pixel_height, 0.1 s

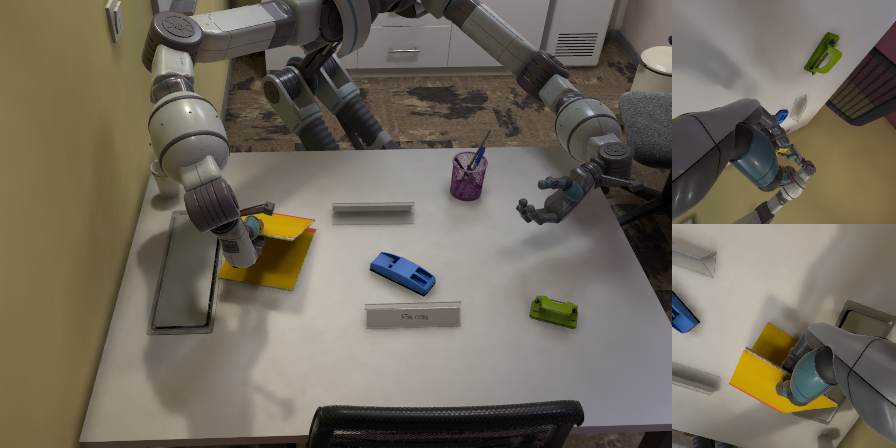R -168 1020 1136, 21 41 89, -9 91 -40, 0, tips 21 46 152, 28 65 154, 6 65 154. L 448 977 1208, -77 -50 -39, 45 -87 23, 38, tips 21 -29 153, 30 -87 154, 6 -87 154. Camera 1148, 0 66 75, 100 0 0

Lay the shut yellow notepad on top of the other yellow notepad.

R258239107500500500501t504526489i501482492m501492496 L536196171500500500500t500500500i500500500m500500500
